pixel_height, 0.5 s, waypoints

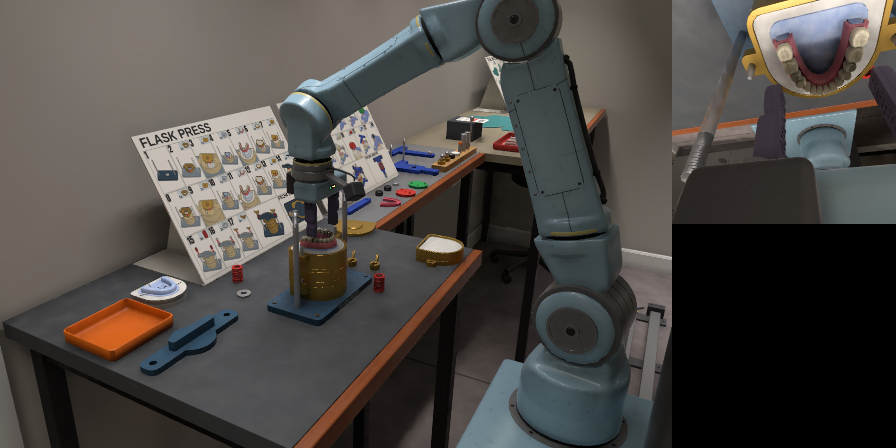R -37 344 894, 0 100 0, 51 0 86, 57. Camera 483, 0 35 94, 100 0 0

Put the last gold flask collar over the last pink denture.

R380221136500497500500
